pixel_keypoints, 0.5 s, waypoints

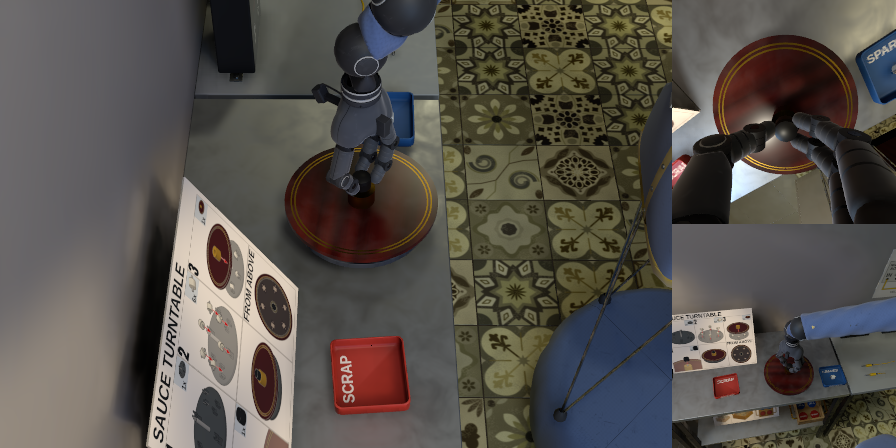R 39 -76 1778, 1 64 76, 62 -60 50, 19, tips 0 -22 176, 15 20 178, -15 20 178. Base. Camera 1422, -1 -64 -77

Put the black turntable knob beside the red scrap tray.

R525345500527434501522418498t500529485i500475490m500478491 B500500500
